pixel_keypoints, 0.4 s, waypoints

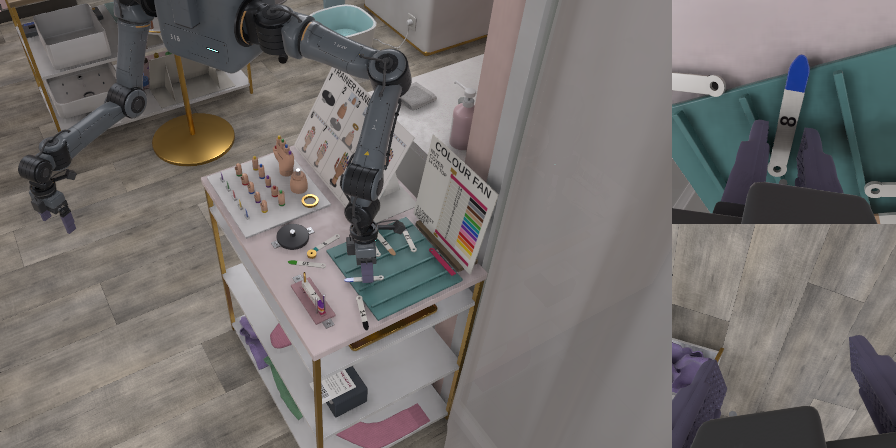R -836 -7 1971, 0 70 71, -86 -36 36, 94. L 81 127 1674, 9 78 62, -1 -62 78, 24. Base. Camera 2097, 0 -70 -71

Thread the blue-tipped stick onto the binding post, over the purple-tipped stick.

R211452500 L528523503531572497531580509 B500500500
